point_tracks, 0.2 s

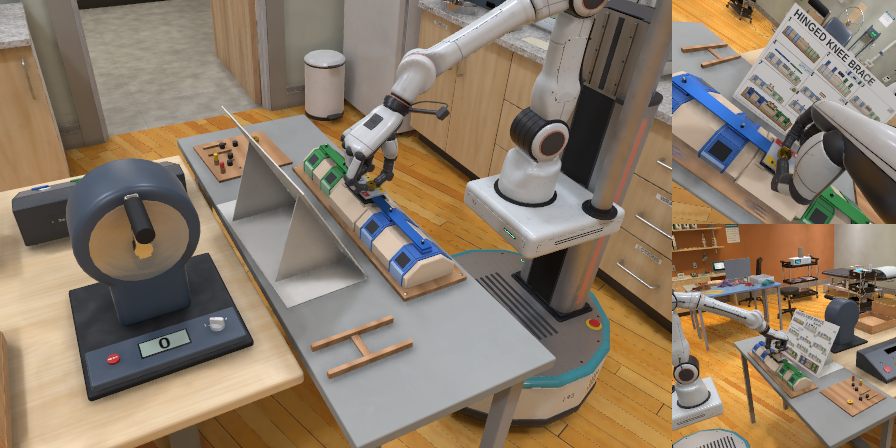R 79 -82 1367, -1 82 58, -84 30 -45, 8, tips 24 45 154, 26 84 156, 9 64 89, -14 61 79, -31 59 72. Base. Camera 825, 2 -81 -59
0: (370.8, 143.3, 1.298)
1: (373.1, 186.9, 1.373)
2: (363.7, 190.1, 1.361)
3: (0.024, 0.045, 0.154)
4: (0.026, 0.084, 0.156)
5: (0.009, 0.064, 0.089)
6: (-0.014, 0.061, 0.079)
7: (-0.031, 0.059, 0.072)
base: (0.000, 0.000, 0.000)

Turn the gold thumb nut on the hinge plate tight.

0: (371.6, 143.6, 1.298)
1: (372.7, 187.9, 1.371)
2: (365.2, 189.6, 1.364)
3: (0.026, 0.058, 0.149)
4: (0.028, 0.071, 0.150)
6: (-0.015, 0.061, 0.080)
